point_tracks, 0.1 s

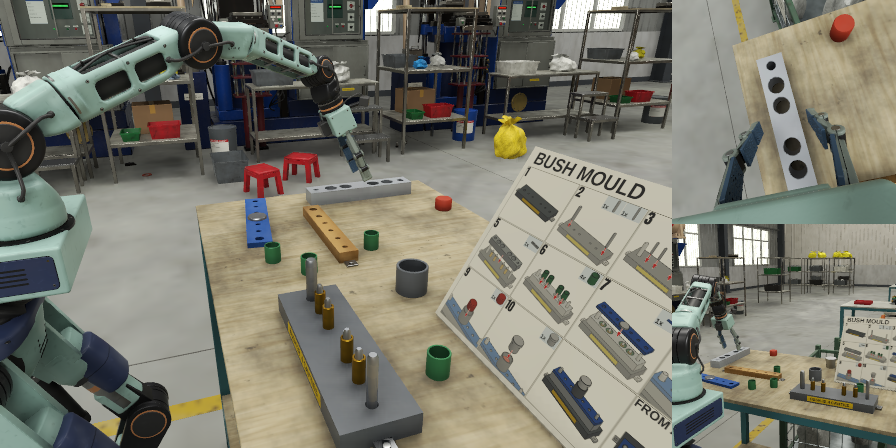R 63 -149 1287, 39 79 47, 31 36 -88, 78. Base. Camera 431, -1 -93 -38
0: (341.2, 128.8, 1.231)
1: (352.3, 163.4, 1.330)
2: (365.0, 172.9, 1.244)
base: (0.000, 0.000, 0.000)

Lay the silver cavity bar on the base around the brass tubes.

0: (340.8, 130.0, 1.232)
1: (352.0, 164.5, 1.331)
2: (364.8, 174.0, 1.245)
